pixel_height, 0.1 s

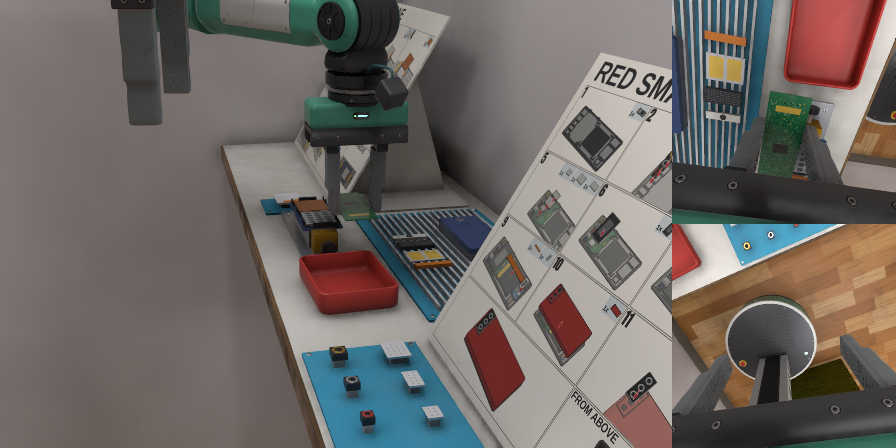R -124 100 576, 0 100 0, 2 0 -100, 110. L 22 285 897, -1 100 0, -98 0 -21, 38. Camera 356, 0 33 94, 100 0 0

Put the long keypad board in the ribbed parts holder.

R161090256 L387211071500500500497
